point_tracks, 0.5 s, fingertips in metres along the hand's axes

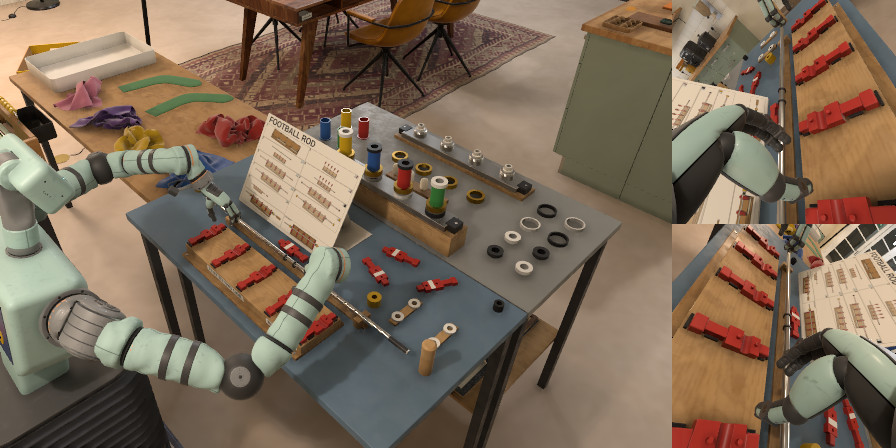R -54 166 1358, 1 77 64, -31 -61 73, 43, tips 13 12 105, 18 67 105, 4 67 106. L -320 -10 1571, 0 76 65, -94 -21 25, 43, tips 13 -12 104, 18 -67 105, 3 -67 105. Base. Camera 1089, 0 -77 -64
0: (311.3, 255.0, 1.282)
1: (316.7, 300.1, 1.335)
2: (309.5, 282.2, 1.381)
3 thumb: (0.013, 0.012, 0.105)
4 index: (0.018, 0.067, 0.105)
5 middle: (0.004, 0.067, 0.106)
10: (216.0, 185.1, 1.493)
11: (212.1, 217.0, 1.579)
12: (232.0, 221.7, 1.563)
13 thumb: (0.013, -0.012, 0.104)
14 index: (0.018, -0.067, 0.105)
15 middle: (0.003, -0.067, 0.105)
base: (0.000, 0.000, 0.000)

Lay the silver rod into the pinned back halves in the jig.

0: (334.8, 260.0, 1.266)
1: (334.5, 306.0, 1.318)
2: (336.0, 286.7, 1.367)
5 middle: (0.004, 0.068, 0.106)
10: (213.7, 172.6, 1.536)
11: (208.4, 206.8, 1.612)
12: (230.2, 206.5, 1.614)
15 middle: (0.004, -0.068, 0.105)
